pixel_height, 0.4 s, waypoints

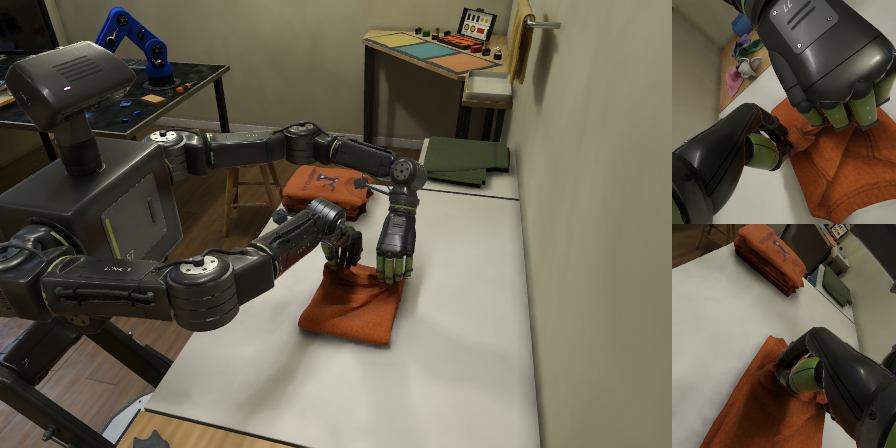R -14 699 870, 0 100 0, 30 0 95, 0, tips 16 44 122, 20 58 126, 4 56 125, -12 50 122, -28 52 110. L 99 699 837, -1 100 0, 30 1 95, 2, tips 17 -43 122, 21 -61 126, 3 -59 126, -13 -54 122, -28 -55 109. Base. Camera 776, -1 56 83, 100 2 0

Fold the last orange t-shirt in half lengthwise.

R336268059500500499500t502518492i499483494m500495498r500500500l500500500 L386277058500500500498t501482492i500516494m501509496r500500499l500499500 B500500500
